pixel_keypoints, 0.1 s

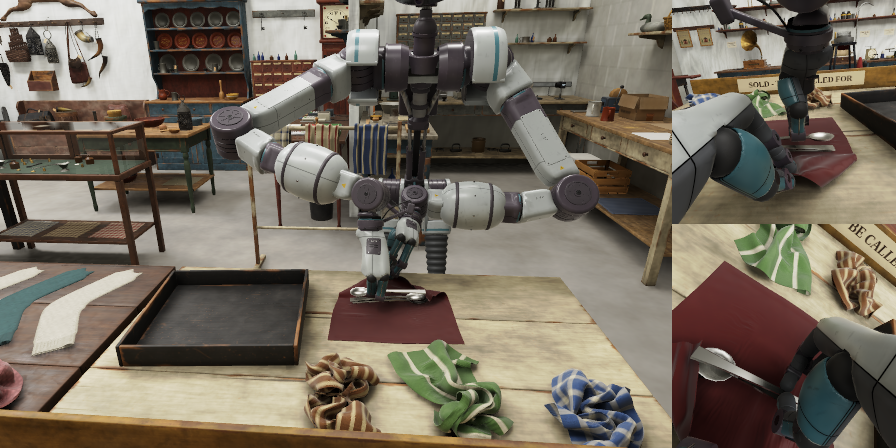R 105 177 1133, 4 80 60, -9 60 -80, 0, tips 24 44 133, 28 67 135, 8 55 81. L 138 127 1220, -45 89 -6, -18 -2 98, 0, tips 20 -49 154, 30 -63 155, 5 -61 155. Base. Camera 1402, -2 -93 -36

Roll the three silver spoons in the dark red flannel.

R541551502540598504540611499t501504498i500497499m500500500 L569509500548567500550569500t502487496i499511496m501505498 B500500500
